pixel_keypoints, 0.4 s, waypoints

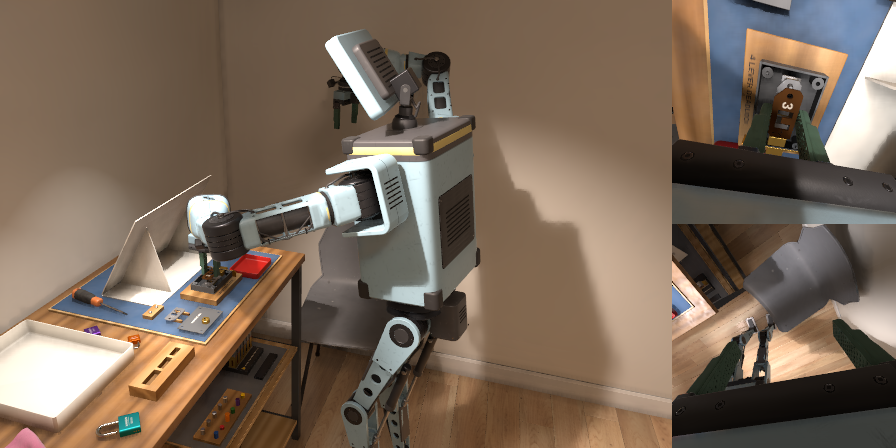R 36 -375 2020, -3 91 40, 54 -32 78, 110. L -376 142 1636, -5 91 41, -95 -16 26, 29. Base. Camera 1728, 3 -91 -40

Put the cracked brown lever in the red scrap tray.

R510299500 L406495564403546560409547565 B500500500
